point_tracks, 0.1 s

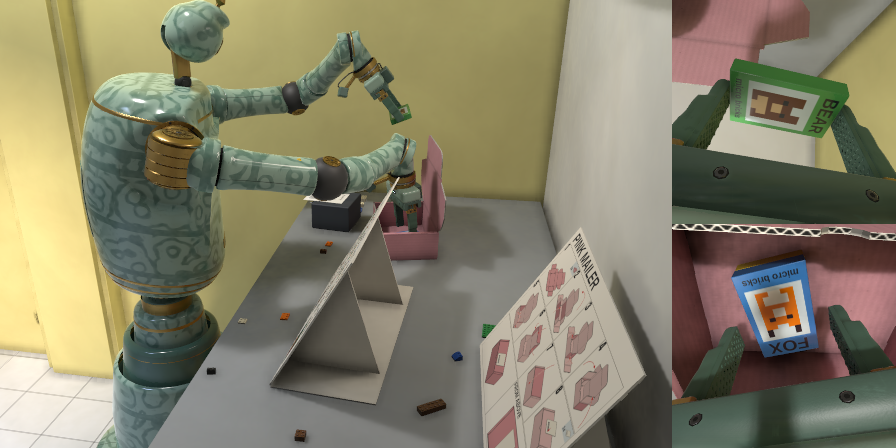R 183 9 1607, 13 90 42, -31 -37 88, 72. L 163 -299 1636, 62 71 34, 4 -45 89, 84. Base. Camera 1495, -1 -92 -39
0: (401.5, 183.8, 1.557)
1: (412.7, 233.2, 1.567)
2: (398.2, 220.1, 1.647)
10: (369.6, 74.2, 1.596)
11: (395.8, 104.5, 1.682)
12: (397.8, 116.0, 1.590)
base: (0.000, 0.000, 0.000)

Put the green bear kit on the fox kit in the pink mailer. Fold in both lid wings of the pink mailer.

0: (400.7, 164.9, 1.529)
1: (412.5, 215.1, 1.541)
2: (397.1, 202.9, 1.619)
10: (369.4, 74.1, 1.596)
11: (395.6, 104.5, 1.681)
12: (397.6, 115.7, 1.591)
